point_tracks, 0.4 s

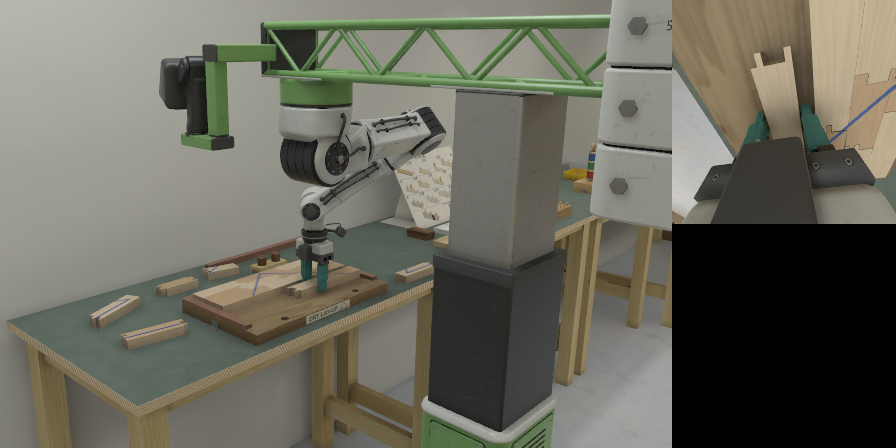R -58 160 1816, -1 97 26, -73 -18 65, 47. Base. Camera 677, 1 -97 -26
0: (313.5, 239.8, 1.785)
1: (322.4, 285.6, 1.794)
2: (304.7, 279.7, 1.838)
base: (0.000, 0.000, 0.000)

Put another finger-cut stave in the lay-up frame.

0: (313.1, 233.6, 1.781)
1: (322.1, 279.5, 1.790)
2: (304.4, 273.7, 1.833)
